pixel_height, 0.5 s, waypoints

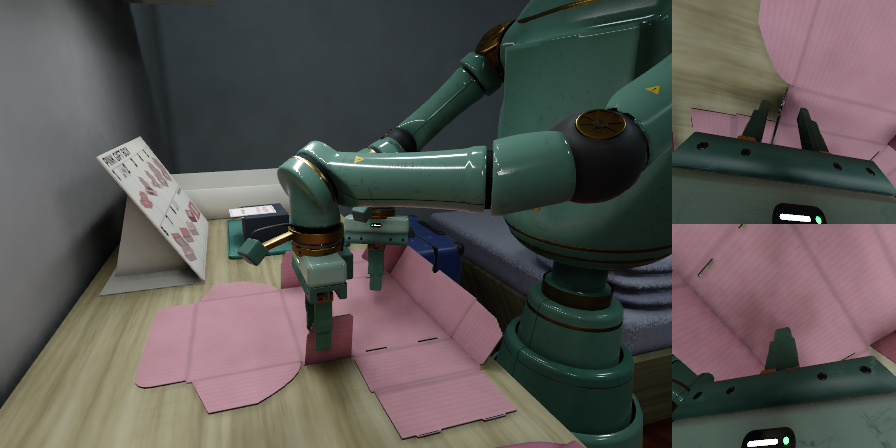R 68 316 644, -2 98 -21, -99 1 17, 0. L -28 301 469, -1 100 0, -29 0 96, 40. Base. Camera 355, 0 30 95, 100 1 0

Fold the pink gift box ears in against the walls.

R374290024500500500501 L317330054500500500463 B500500500
